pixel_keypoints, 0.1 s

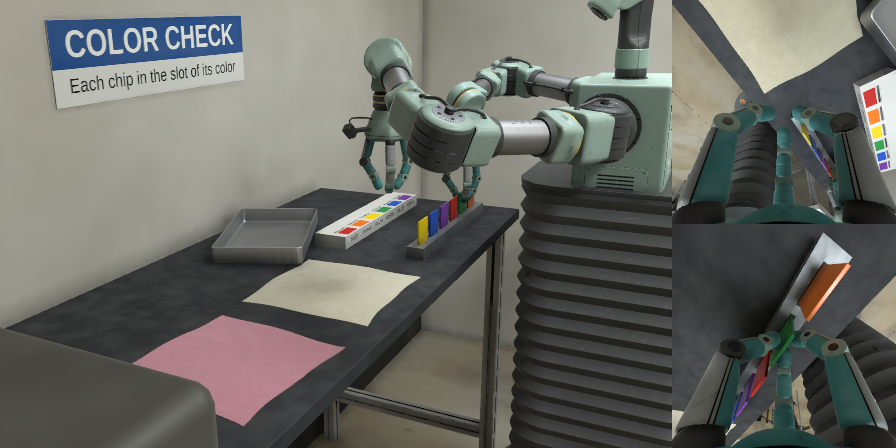R 321 -72 1805, 2 96 29, 88 12 -46, 12, tips 0 -13 147, 12 7 147, -12 7 147. L 104 -80 1422, 2 96 29, -88 -12 46, 24, tips 0 20 147, 17 -10 146, -17 -10 146. Base. Camera 522, -2 -96 -28

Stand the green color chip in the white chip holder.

R626387500621455499629457502t500506500i495497500m505497500 L551349500540437501562440499t500500501i500500500m500500500 B500500500
